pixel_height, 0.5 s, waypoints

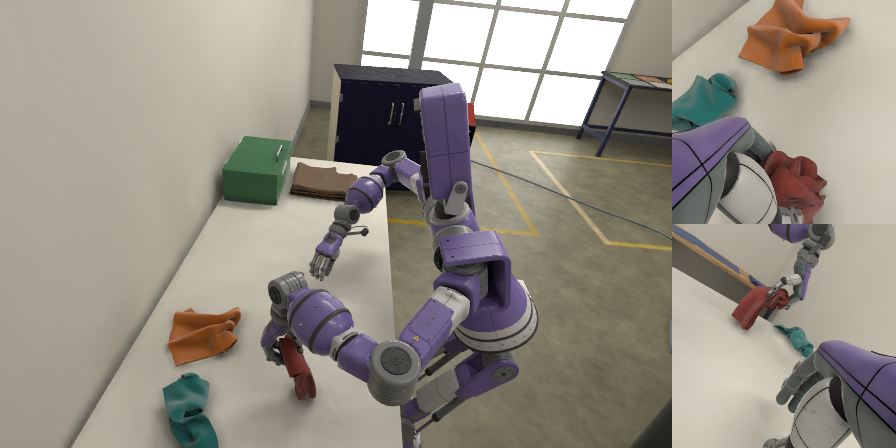R 41 908 1087, -16 94 -30, -44 -34 -83, 36, tips 15 21 124, 21 72 125, 4 72 125, -13 72 122. L -35 860 721, 53 85 -3, 85 -53 -5, 22, tips 15 -28 124, 21 -65 126, 4 -65 126, -13 -65 122. Base. Camera 991, 5 54 84, 100 -9 0

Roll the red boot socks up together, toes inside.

R323274083500500500501t500500500i499500500m500500500 L291349132499500484498t500499500i500501499m500500500r500500500 B500500500
